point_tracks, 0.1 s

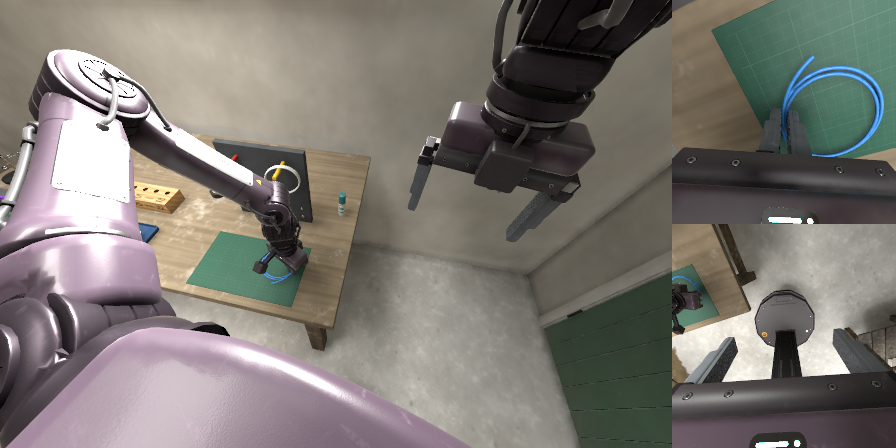R 160 -13 302, 0 64 77, 90 33 -27, 110. L -132 138 722, 0 63 77, -79 -48 39, 7. Base. Camera 1483, 0 -63 -77
0: (517.2, 121.1, 0.209)
1: (410.5, 197.4, 0.320)
2: (518.9, 230.4, 0.284)
10: (284.7, 246.7, 0.629)
11: (288.1, 266.5, 0.727)
12: (294.5, 271.4, 0.716)
base: (0.000, 0.000, 0.000)

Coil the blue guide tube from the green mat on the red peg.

0: (517.1, 121.1, 0.210)
1: (410.4, 197.3, 0.320)
2: (518.8, 230.3, 0.284)
10: (284.8, 246.1, 0.627)
11: (289.0, 266.6, 0.724)
12: (293.8, 270.2, 0.716)
